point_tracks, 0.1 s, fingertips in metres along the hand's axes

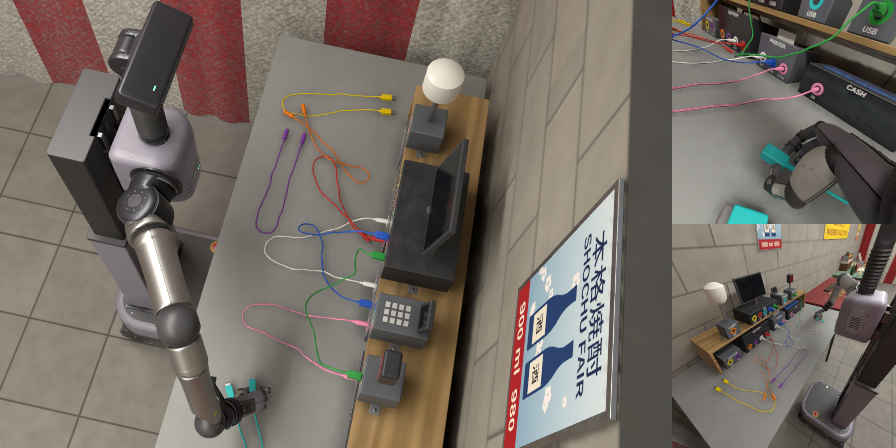R -208 417 1780, -10 -7 99, 99 -8 10, 6, tips 16 25 91, 15 50 92, 5 37 53, -8 35 48. Base. Camera 1816, 7 -42 -91
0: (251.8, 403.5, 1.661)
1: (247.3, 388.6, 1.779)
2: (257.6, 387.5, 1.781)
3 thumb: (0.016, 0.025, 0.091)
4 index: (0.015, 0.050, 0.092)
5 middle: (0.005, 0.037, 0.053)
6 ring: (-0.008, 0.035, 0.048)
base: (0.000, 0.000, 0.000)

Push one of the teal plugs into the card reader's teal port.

0: (243.5, 398.1, 1.639)
1: (250.0, 383.8, 1.759)
2: (257.8, 384.9, 1.758)
3 thumb: (0.017, 0.043, 0.081)
4 index: (0.019, 0.033, 0.081)
5 middle: (0.005, 0.038, 0.052)
6 ring: (-0.009, 0.035, 0.047)
